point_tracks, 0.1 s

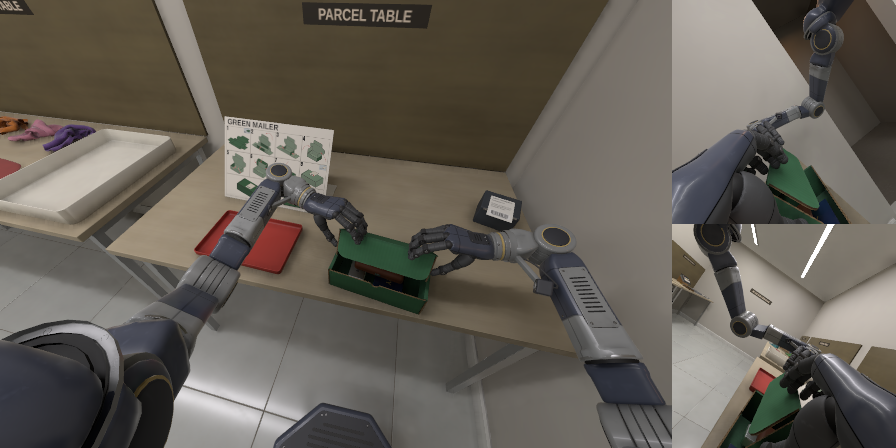R 203 89 549, -65 49 58, -74 -57 -35, 65, tips 15 6 125, 21 86 126, 6 85 126, -14 86 121, -27 88 109. L 25 40 597, 51 81 28, -67 18 72, 66, tips 15 -5 124, 21 -86 125, 6 -87 125, -13 -88 121, -27 -88 110. Base. Head 11 46. Camera 1449, 0 -69 -72
0: (475.5, 238.1, 0.479)
1: (434.6, 271.0, 0.564)
2: (412.0, 252.0, 0.534)
3: (0.015, 0.006, 0.125)
4: (0.021, 0.086, 0.126)
5: (0.006, 0.085, 0.126)
6: (-0.014, 0.086, 0.121)
7: (-0.027, 0.088, 0.109)
10: (319.4, 198.7, 0.563)
11: (333.5, 241.3, 0.628)
12: (357.7, 236.9, 0.566)
13: (0.015, -0.005, 0.124)
14: (0.021, -0.086, 0.125)
15: (0.006, -0.087, 0.125)
16: (-0.013, -0.088, 0.121)
17: (-0.027, -0.088, 0.110)
base: (0.000, 0.000, 0.000)
head: (0.189, 0.806)

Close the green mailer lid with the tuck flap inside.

0: (467.1, 248.8, 0.478)
1: (433.0, 279.1, 0.570)
2: (407.3, 265.8, 0.542)
3: (0.014, 0.008, 0.125)
4: (0.021, 0.087, 0.126)
5: (0.002, 0.086, 0.126)
6: (-0.011, 0.087, 0.121)
7: (-0.028, 0.090, 0.109)
10: (319.6, 210.0, 0.556)
11: (330.8, 248.2, 0.636)
12: (355.4, 250.1, 0.571)
13: (0.015, -0.006, 0.124)
14: (0.021, -0.087, 0.125)
15: (0.003, -0.088, 0.126)
16: (-0.012, -0.088, 0.121)
17: (-0.027, -0.090, 0.109)
head: (0.187, 0.806)
